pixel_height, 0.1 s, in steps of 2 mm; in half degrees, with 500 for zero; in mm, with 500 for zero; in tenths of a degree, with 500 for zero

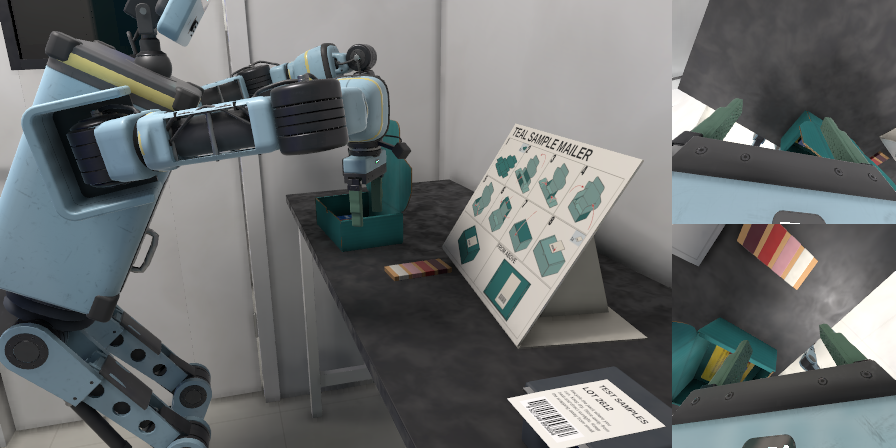R 51 297 1018, 1 100 0, -43 1 -90, 95. L 70 203 1457, 1 100 0, 61 -1 -79, 110. Base. Camera 1235, -1 30 95, 100 5 0

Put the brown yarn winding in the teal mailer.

R381225463499467501500 B500500500
